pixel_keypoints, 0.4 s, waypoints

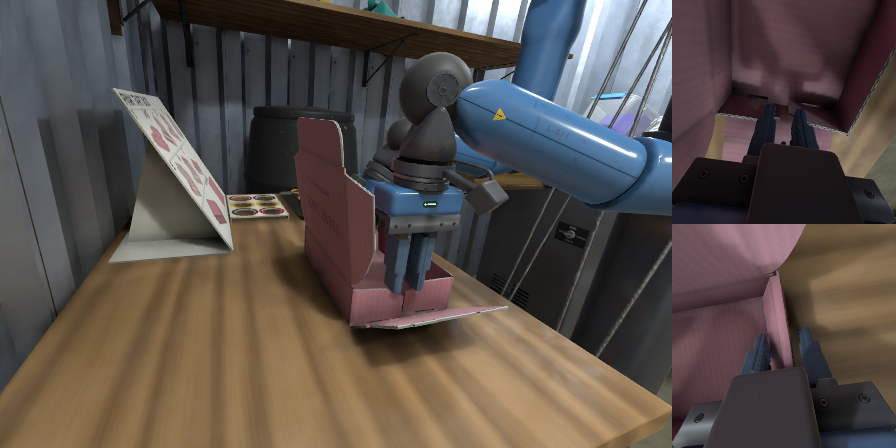R 9 24 602, -55 83 10, -33 -33 88, 36. L 88 71 403, -8 94 33, 94 -4 34, 21. Base. Camera 1068, 7 -94 -32

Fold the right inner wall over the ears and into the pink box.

R544456523504525503496511494 L581452503581584504551589501 B500500500
